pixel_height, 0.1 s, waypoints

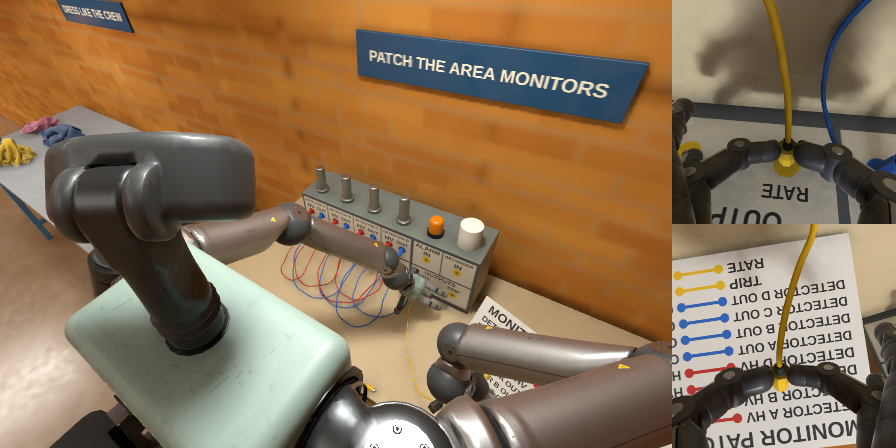R 248 868 382, 45 82 36, -55 -6 83, 8, tips 0 -17 129, 23 78 145, 0 10 131, -23 77 145. L 183 1007 745, 38 84 39, -77 5 64, 8, tips 0 16 130, 23 -77 145, 0 -10 131, -23 -77 146. Base. Camera 1071, -6 68 73, 100 9 0

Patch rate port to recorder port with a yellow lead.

R477379203501501500492t500509494i500500500m500488494r500500500 L419289062501499500492t500490494i500500500m500516491r500501500 B500500500
